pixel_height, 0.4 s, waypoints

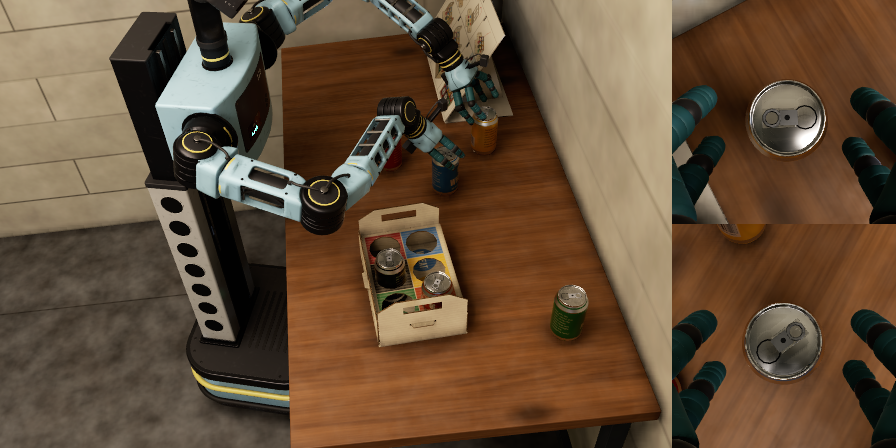R 143 1215 1384, 49 81 32, 55 0 -84, 80, tips 19 -48 132, 19 48 131, -19 48 131, -19 -48 131. L 259 1214 1538, 52 81 -26, -45 0 -89, 80, tips 18 48 131, 19 -48 131, -19 -49 131, -19 48 131. Base. Camera 1353, -7 72 69, 100 9 0

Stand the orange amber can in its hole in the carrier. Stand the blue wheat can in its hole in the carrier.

R443159101500500499486t500506500i500491500m500492500r500509500 L482118103500500500483t500491500i500508500m500507500r500492500 B500500500
